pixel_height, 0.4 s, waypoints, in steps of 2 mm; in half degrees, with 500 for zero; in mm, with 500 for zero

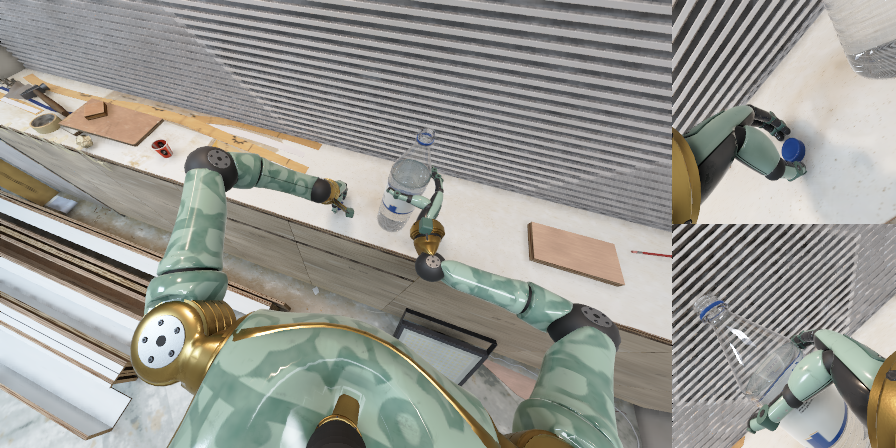R 167 392 336, -52 0 85, 85 0 52, 81, tips 13 -19 99, 18 98 99, 3 98 100. L 7 571 393, 0 100 0, -35 0 -94, 43, tips 13 -12 104, 20 -67 105, 5 -67 105. Camera 1484, 0 87 49, 100 0 0

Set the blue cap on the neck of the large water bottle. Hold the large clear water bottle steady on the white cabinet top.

R409178547t500506503i500495503m500495503 L337202457500500500479t500488500i500512500m500512500
